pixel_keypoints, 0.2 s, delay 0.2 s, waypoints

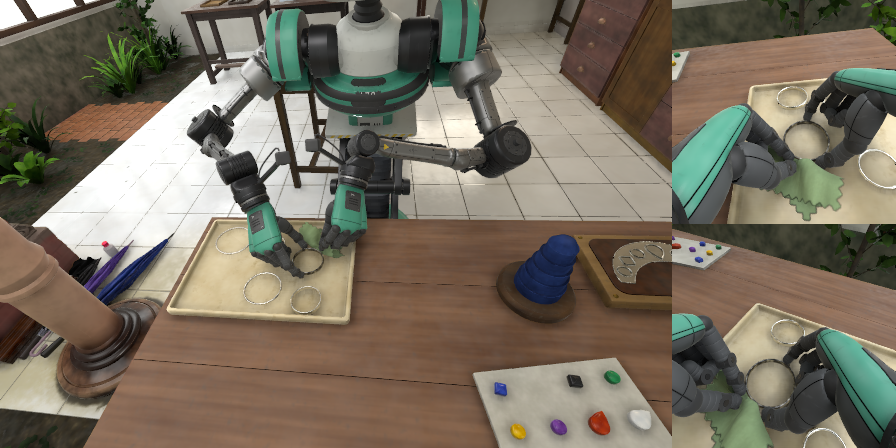R -74 71 642, 57 59 57, -2 71 -71, 41, tips 16 9 124, 15 85 125, 6 44 69, -9 41 61, -21 40 55. L -26 45 656, -42 69 58, -14 -69 71, 0, tips 14 -38 125, 17 -50 125, 6 -45 63, -10 -43 56, -22 -42 51. Base. Camera 515, -9 -71 -70

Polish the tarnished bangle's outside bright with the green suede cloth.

R423499500465537492463563509t500505500i500495500m500500500r500500500l500500500 L512478489486532495487543494t501491497i501508497m500500501r500500500l501501501 B500500500
